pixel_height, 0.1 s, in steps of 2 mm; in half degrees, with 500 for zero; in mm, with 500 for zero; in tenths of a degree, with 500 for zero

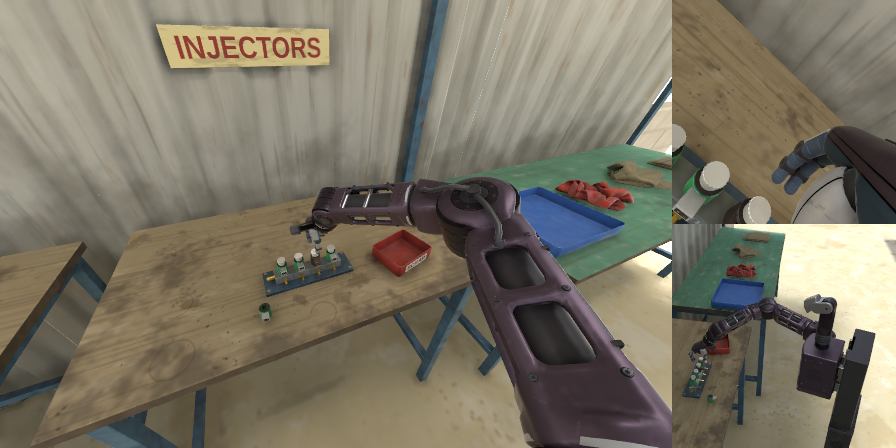R -58 432 497, 0 100 0, -36 0 93, 35, tips 13 16 104, 20 63 105, 5 63 105, -8 34 56, -18 33 50. Base. Camera 1390, 0 59 81, 100 0 0

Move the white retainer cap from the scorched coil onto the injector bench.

R314248469500499499501t500500500i500500500m500500500r500500500l500500500 B500500500
